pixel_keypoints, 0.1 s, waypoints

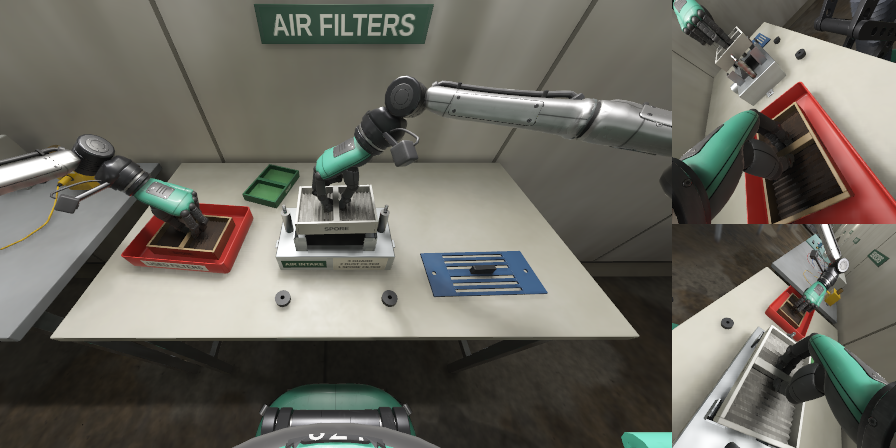R -1 -43 463, 0 65 76, -100 0 0, 7, tips 15 35 124, 24 57 125, 7 57 125, -10 42 56, -22 41 51. L -355 17 551, 0 65 76, -100 -6 5, 7, tips 15 -36 124, 24 -58 125, 6 -58 125, -10 -42 56, -22 -42 51. Base. Head 0 41. Camera 1274, 0 -65 -76

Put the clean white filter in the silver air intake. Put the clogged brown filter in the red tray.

R499389496504466497494466497t502516494i497490496m499491496r500499500l501500500 L328456506353509505360510506t502484494i499509497m500507497r500500500l500500500 B500500500 E504501
